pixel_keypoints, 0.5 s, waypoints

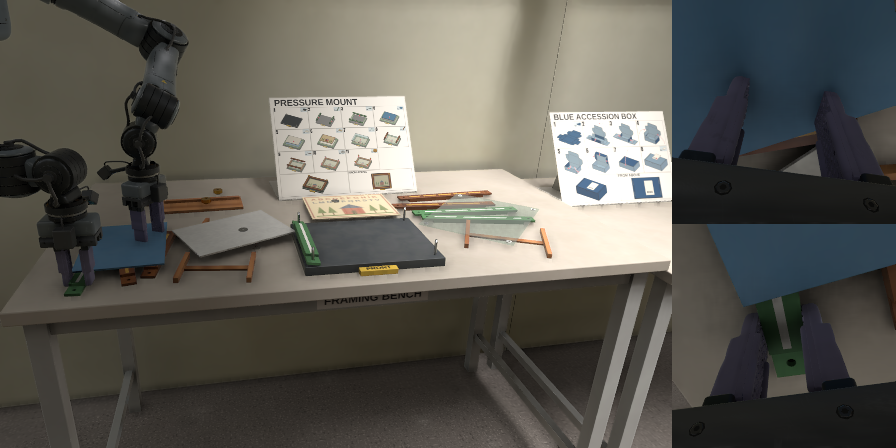R -488 101 986, -3 93 37, 99 -3 16, 27. L -419 16 1170, -3 93 37, 31 -34 89, 50. Base. Camera 485, 3 -93 -37

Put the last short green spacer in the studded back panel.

R216493488221582491233581486 L308434501324502501304519500 B500500500
